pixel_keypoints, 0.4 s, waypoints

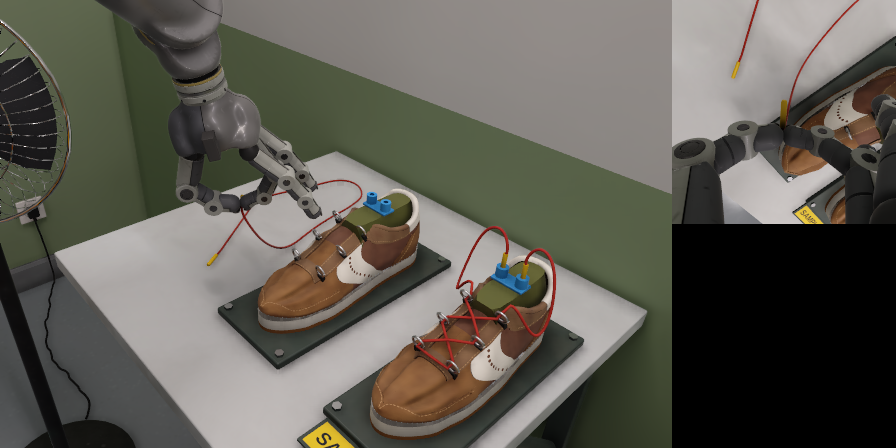R -130 -24 816, 16 75 64, 98 -20 -1, 0, tips 0 -13 158, 30 96 176, 0 9 161, -30 96 176. Camera 551, 3 -84 -54

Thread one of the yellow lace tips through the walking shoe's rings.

R371380492399493487411493477t500511492i500500500m500481487r500500500
